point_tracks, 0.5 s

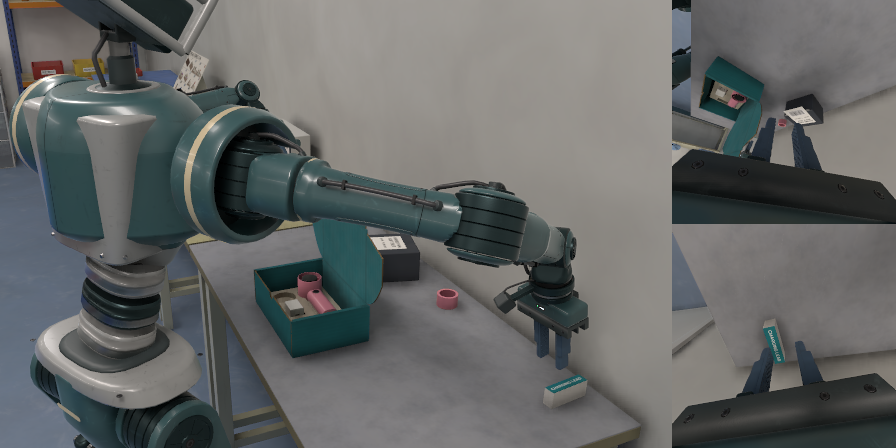R 363 220 1137, 15 89 43, -49 -31 82, 32. L -123 -129 1630, 48 87 -8, 64 -28 71, 24. Base. Camera 706, -1 -93 -36
0: (550.6, 293.6, 1.085)
1: (563.0, 361.5, 1.116)
2: (539.9, 347.0, 1.158)
10: (260.5, 126.3, 1.640)
11: (290.2, 167.3, 1.646)
12: (277.5, 171.4, 1.614)
base: (0.000, 0.000, 0.000)

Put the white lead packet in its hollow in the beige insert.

0: (561.5, 300.2, 1.076)
1: (574.2, 368.2, 1.107)
2: (551.4, 353.8, 1.148)
10: (260.5, 126.4, 1.640)
11: (290.2, 167.3, 1.646)
12: (277.5, 171.5, 1.614)
